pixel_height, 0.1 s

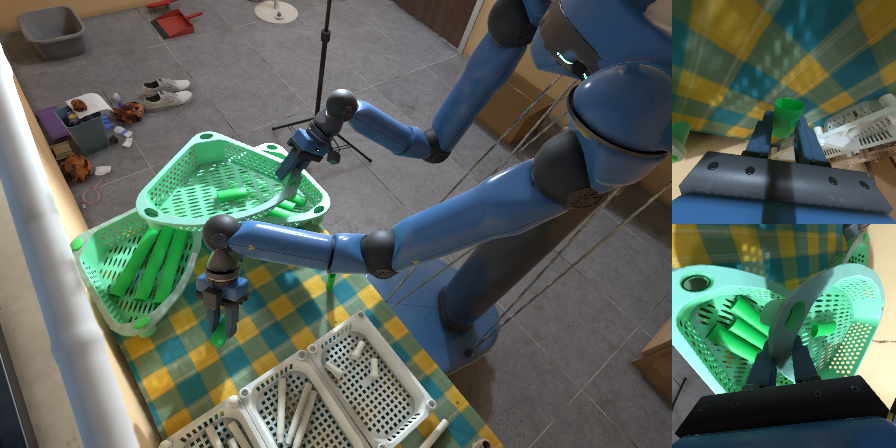R -31 777 699, -55 76 -35, -61 -65 -46, 25. L -137 863 322, 0 85 -53, 92 -21 -33, 32. Base. Camera 922, 10 81 58, 99 -13 0

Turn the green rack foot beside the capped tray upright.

R285174145500500501475 L218328065491536479498
